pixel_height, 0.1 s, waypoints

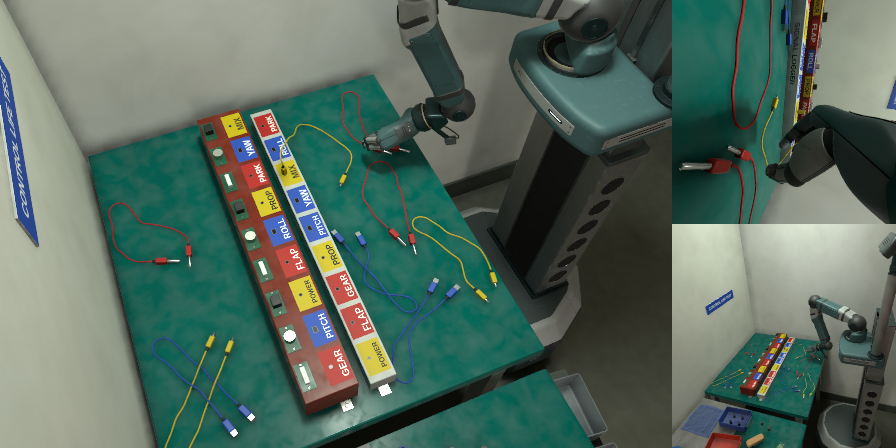R 91 1168 1027, -50 67 55, -75 -2 -66, 17, tips 15 24 124, 15 69 125, 7 43 74. Base. Camera 1226, 0 83 55, 100 0 0

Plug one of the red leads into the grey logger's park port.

R374140043505498501499t500500500i500500500m500500500 B500500500
